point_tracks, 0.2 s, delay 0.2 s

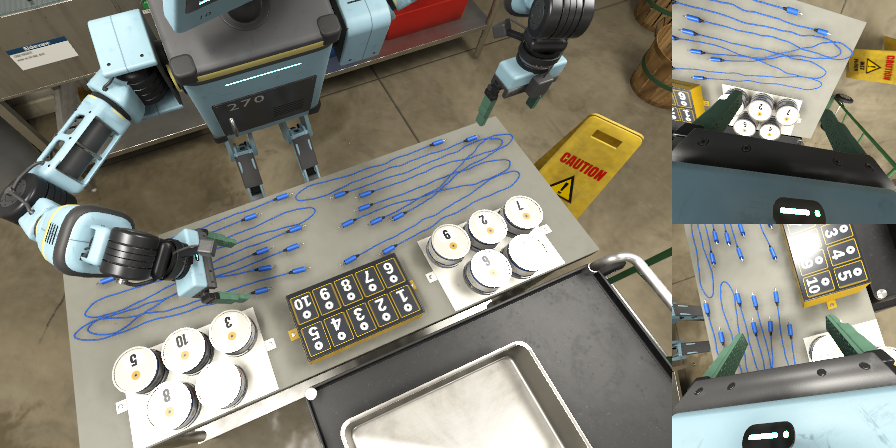R -199 90 748, 55 21 81, 32 84 -44, 110. L 349 -233 774, 1 44 90, 93 -34 15, 110. Base. Camera 876, -1 -44 -90
0: (180.4, 260.5, 0.651)
1: (227.8, 240.1, 0.777)
2: (241.0, 299.2, 0.720)
10: (533.1, 60.3, 0.667)
11: (533.4, 99.5, 0.784)
12: (478.7, 118.4, 0.764)
base: (0.000, 0.000, 0.000)

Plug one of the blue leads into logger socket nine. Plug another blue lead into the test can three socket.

0: (190.8, 260.4, 0.656)
1: (234.2, 241.7, 0.784)
2: (246.1, 301.3, 0.728)
10: (533.0, 60.5, 0.667)
11: (533.3, 99.7, 0.785)
12: (478.6, 118.6, 0.765)
